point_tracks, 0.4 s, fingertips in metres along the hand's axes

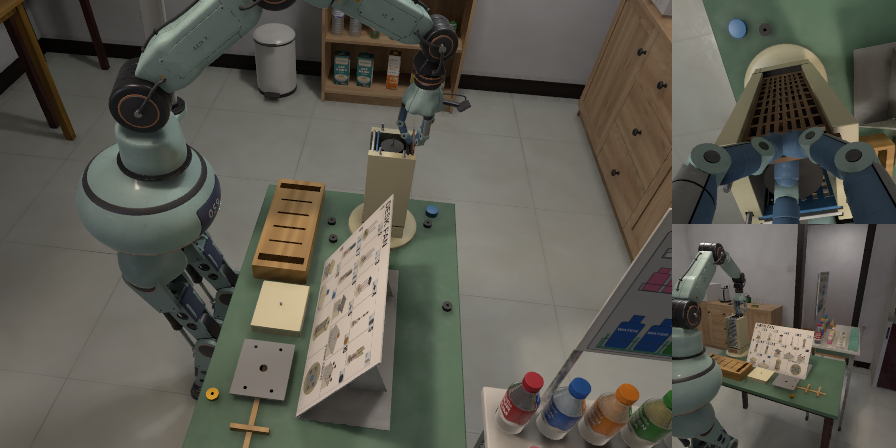R 189 -201 1230, -6 70 71, -74 44 -50, 0, tips 0 -6 146, 6 1 144, -8 7 147. Base. Camera 1041, 3 -70 -72
0: (423.7, 94.2, 1.144)
1: (417.1, 136.9, 1.235)
2: (411.5, 139.9, 1.225)
3 thumb: (0.000, -0.006, 0.146)
4 index: (0.006, 0.001, 0.144)
5 middle: (-0.008, 0.007, 0.147)
base: (0.000, 0.000, 0.000)

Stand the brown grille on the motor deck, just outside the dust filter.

0: (423.7, 94.2, 1.144)
1: (417.6, 136.6, 1.236)
2: (411.0, 140.2, 1.224)
3 thumb: (0.000, -0.010, 0.146)
4 index: (0.009, 0.002, 0.144)
5 middle: (-0.011, 0.009, 0.147)
